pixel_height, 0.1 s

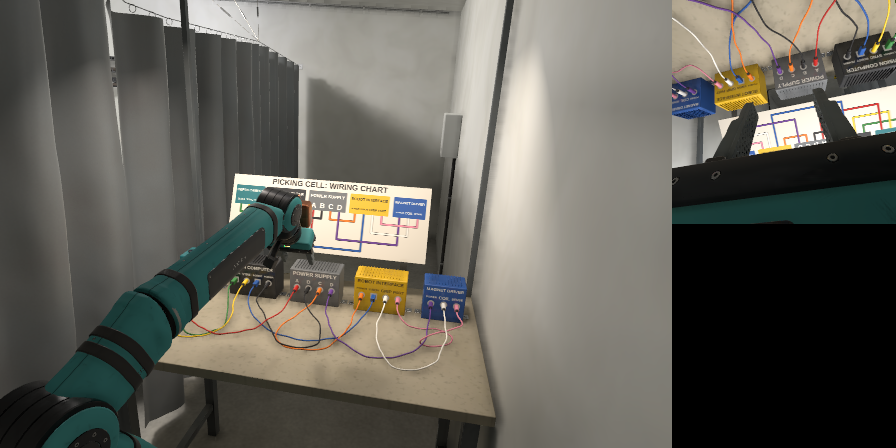R -83 428 1027, 14 76 64, -98 0 21, 60. Base. Camera 721, 1 31 95, 100 -3 0

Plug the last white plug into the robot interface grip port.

R282252317503499499500 B500500500
